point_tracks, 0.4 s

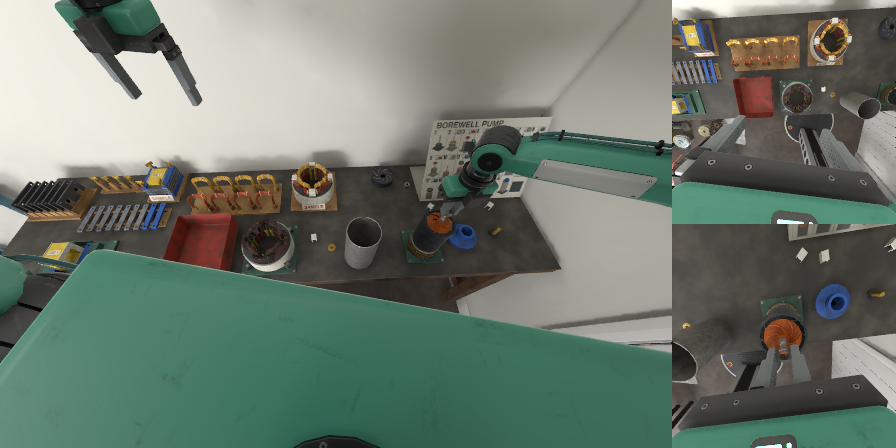R 313 -37 615, 1 51 86, 100 -9 4, 20. L -307 -232 397, 0 50 86, 98 15 -9, 110. Base. Camera 752, 0 -50 -86
0: (471.4, 179.9, 0.512)
1: (441.8, 210.2, 0.614)
2: (455.9, 208.9, 0.616)
10: (100.4, -0.2, 0.293)
11: (195.9, 95.9, 0.391)
12: (128.8, 88.7, 0.403)
base: (0.000, 0.000, 0.000)

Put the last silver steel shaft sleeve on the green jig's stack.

0: (469.9, 181.0, 0.516)
1: (442.3, 210.7, 0.618)
2: (453.2, 209.8, 0.620)
10: (100.6, 0.0, 0.293)
11: (195.9, 95.9, 0.391)
12: (128.9, 88.7, 0.403)
